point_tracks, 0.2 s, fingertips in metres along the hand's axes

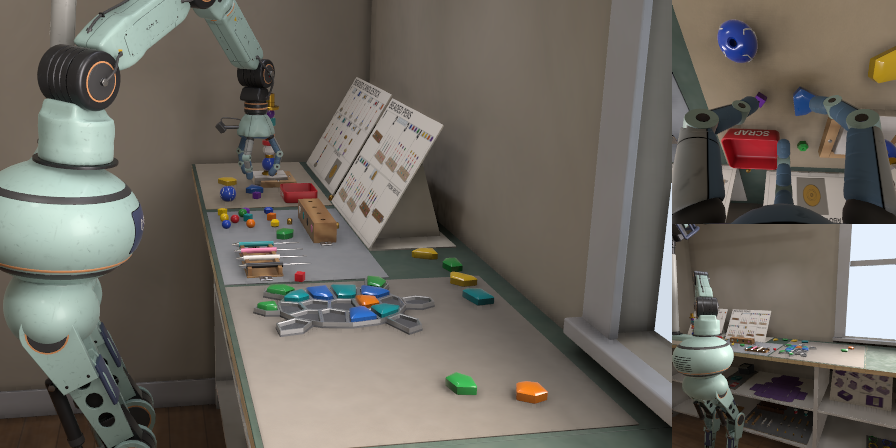R -208 -137 2390, -2 97 25, 28 -23 93, 66, tips 0 -41 147, 36 20 147, -36 20 147. Base. Camera 1362, 2 -97 -26
0: (254.9, 123.8, 2.360)
1: (248.6, 173.0, 2.350)
2: (260.6, 167.1, 2.430)
3 thumb: (0.000, -0.041, 0.147)
4 index: (0.036, 0.020, 0.147)
5 middle: (-0.036, 0.020, 0.147)
base: (0.000, 0.000, 0.000)

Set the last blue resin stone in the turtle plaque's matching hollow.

0: (252.8, 126.9, 2.399)
1: (247.1, 175.4, 2.389)
2: (258.0, 169.1, 2.470)
4 index: (0.036, 0.021, 0.147)
